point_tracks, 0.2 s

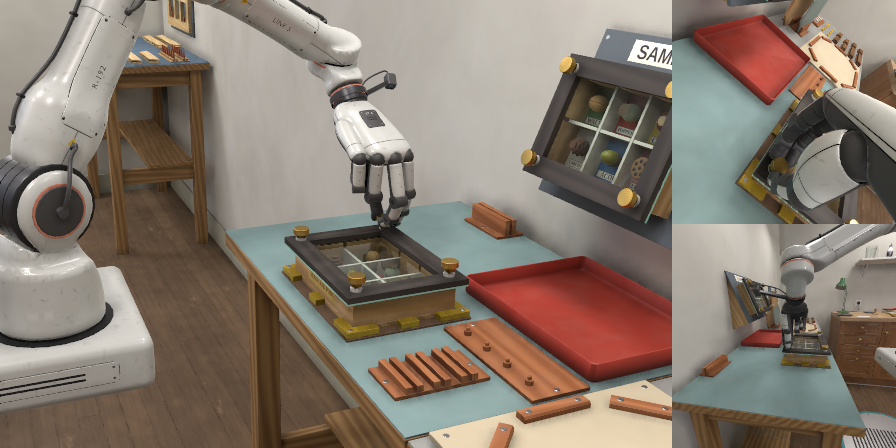R 82 -19 1443, -1 94 34, 52 29 -80, 16, tips 21 49 176, 34 86 178, 8 87 177, -14 57 86, -30 57 78. Base. Camera 555, 1 -94 -33
0: (384.2, 144.5, 1.403)
1: (376.5, 209.2, 1.458)
2: (388.2, 215.0, 1.429)
3: (0.021, 0.049, 0.176)
4: (0.034, 0.086, 0.178)
5: (0.008, 0.087, 0.177)
6: (-0.014, 0.057, 0.086)
7: (-0.030, 0.057, 0.078)
base: (0.000, 0.000, 0.000)

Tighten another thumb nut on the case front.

0: (385.8, 145.1, 1.404)
1: (382.3, 210.8, 1.453)
2: (384.1, 214.6, 1.434)
3: (0.023, 0.068, 0.170)
4: (0.032, 0.076, 0.175)
5: (0.008, 0.079, 0.174)
6: (-0.014, 0.058, 0.083)
7: (-0.030, 0.058, 0.076)
